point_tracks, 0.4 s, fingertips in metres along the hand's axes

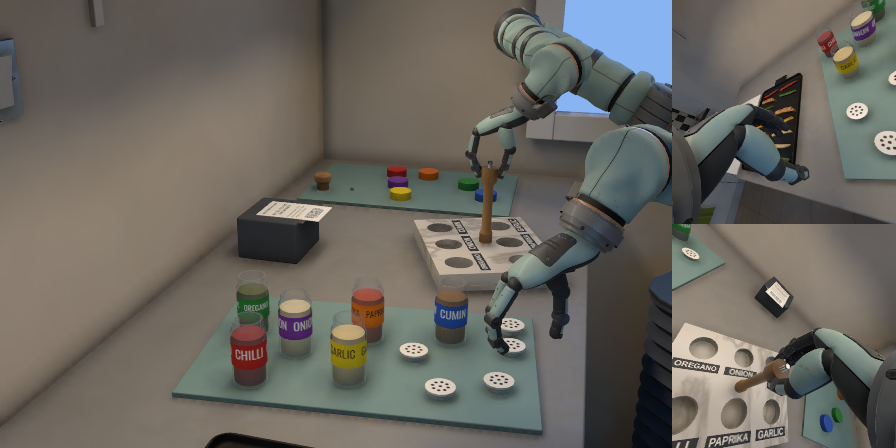R 254 -87 1302, 0 94 33, -90 -15 42, 19, tips 11 22 104, 20 55 105, 4 54 105. L 200 115 819, 0 94 35, 93 -13 33, 55, tips 12 -5 104, 20 -73 106, 5 -73 105. Base. Camera 530, -1 -94 -35
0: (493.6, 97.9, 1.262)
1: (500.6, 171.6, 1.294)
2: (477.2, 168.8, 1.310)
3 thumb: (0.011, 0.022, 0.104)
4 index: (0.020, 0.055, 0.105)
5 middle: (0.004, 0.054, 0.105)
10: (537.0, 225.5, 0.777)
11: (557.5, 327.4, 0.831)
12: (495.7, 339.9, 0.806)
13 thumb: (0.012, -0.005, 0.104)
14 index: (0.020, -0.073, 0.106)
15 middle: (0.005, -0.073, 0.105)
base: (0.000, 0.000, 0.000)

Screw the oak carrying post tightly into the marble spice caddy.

0: (492.8, 98.0, 1.259)
1: (500.3, 171.5, 1.293)
2: (476.1, 168.8, 1.308)
3 thumb: (0.011, 0.021, 0.104)
4 index: (0.020, 0.056, 0.105)
5 middle: (0.005, 0.055, 0.105)
10: (536.7, 225.8, 0.777)
11: (557.2, 327.7, 0.831)
12: (495.6, 340.2, 0.806)
14 index: (0.020, -0.073, 0.105)
15 middle: (0.005, -0.074, 0.105)
